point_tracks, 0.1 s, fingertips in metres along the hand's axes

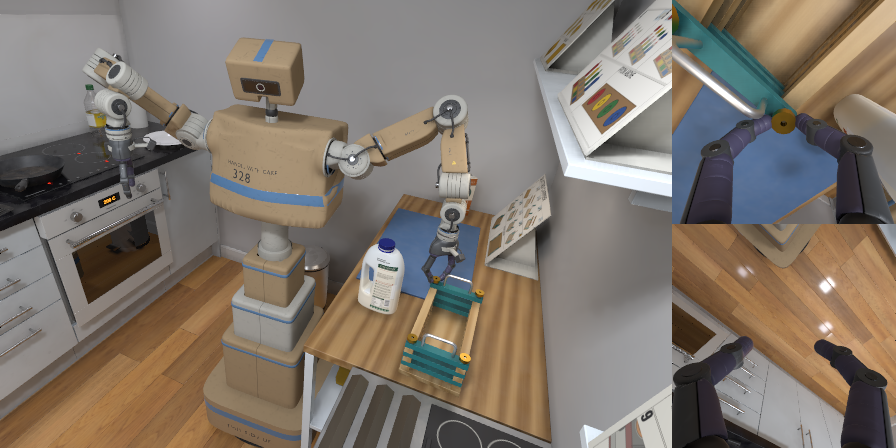R -593 -105 1112, -8 87 49, 32 49 -81, 62, tips 0 -40 146, 0 39 147. L 307 164 1180, -7 86 50, -93 12 -35, 21, tips 0 19 146, 0 -19 147. Base. Camera 837, 7 -86 -50
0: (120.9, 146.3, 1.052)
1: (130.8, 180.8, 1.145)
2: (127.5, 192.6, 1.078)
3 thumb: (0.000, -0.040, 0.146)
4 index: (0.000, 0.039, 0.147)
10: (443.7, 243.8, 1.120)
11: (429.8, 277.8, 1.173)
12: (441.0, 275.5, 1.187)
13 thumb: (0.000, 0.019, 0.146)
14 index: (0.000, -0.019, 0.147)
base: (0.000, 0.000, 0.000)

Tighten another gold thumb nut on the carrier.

0: (121.1, 146.3, 1.052)
1: (130.8, 180.7, 1.145)
2: (127.5, 192.5, 1.078)
10: (443.8, 243.8, 1.119)
11: (432.1, 280.0, 1.164)
12: (438.8, 273.4, 1.195)
13 thumb: (0.000, 0.021, 0.146)
14 index: (0.000, -0.021, 0.146)
